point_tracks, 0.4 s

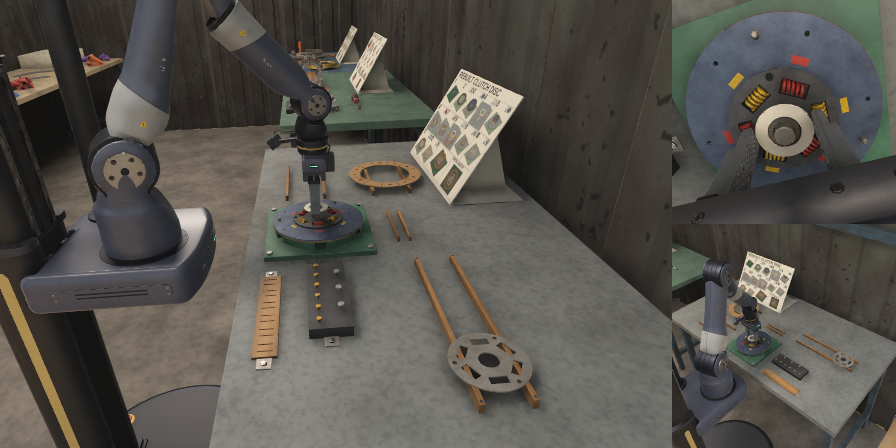R -47 -47 1025, 2 89 46, -8 -46 89, 52. Base. Camera 498, -3 -89 -46
0: (311.7, 150.1, 0.969)
1: (314.5, 208.7, 0.993)
2: (313.3, 195.2, 1.056)
base: (0.000, 0.000, 0.000)

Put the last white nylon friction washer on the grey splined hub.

0: (311.9, 153.4, 0.972)
1: (314.6, 211.1, 0.999)
2: (313.5, 198.7, 1.057)
